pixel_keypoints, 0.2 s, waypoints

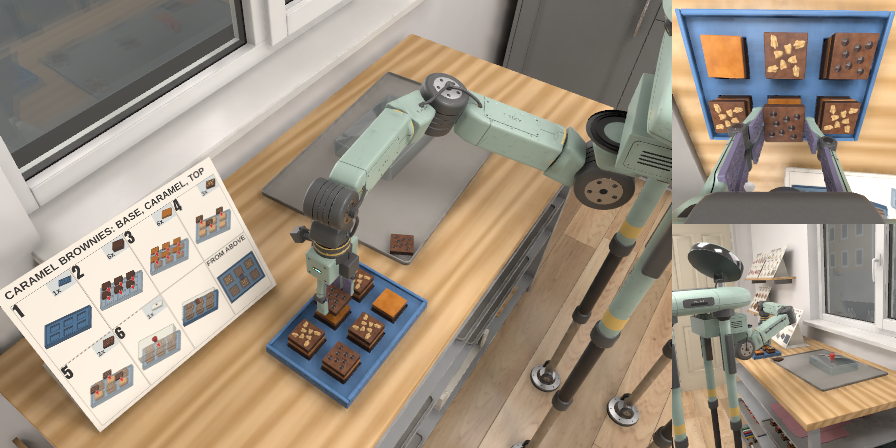R -6 134 1105, 1 67 74, -60 60 -54, 49. Base. Camera 989, 0 -67 -74

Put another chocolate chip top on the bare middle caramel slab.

R494546504506590502485623505
